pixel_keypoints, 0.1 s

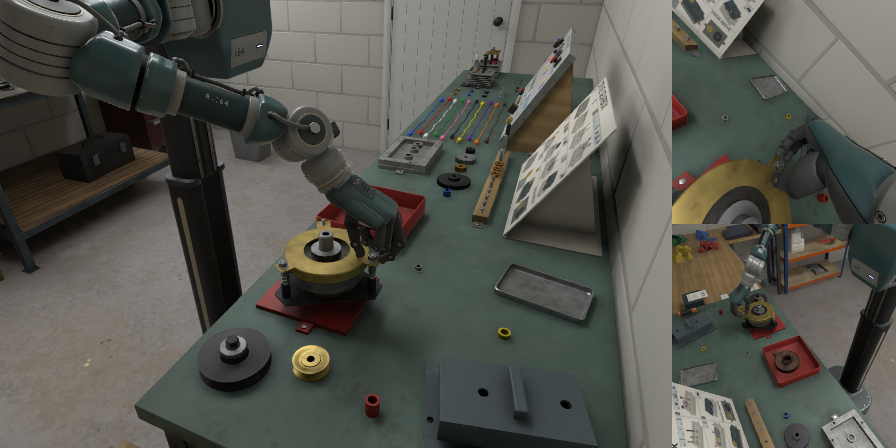R 58 44 735, 1 86 51, 97 10 -20, 21, tips 15 29 125, 24 65 126, 6 65 126, -10 40 66, -22 39 60. Base. Camera 534, -2 -86 -51

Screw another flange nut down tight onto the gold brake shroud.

R537441496522540492548539504t500500499i500501500m500500500r500500500l501500500 B500500500
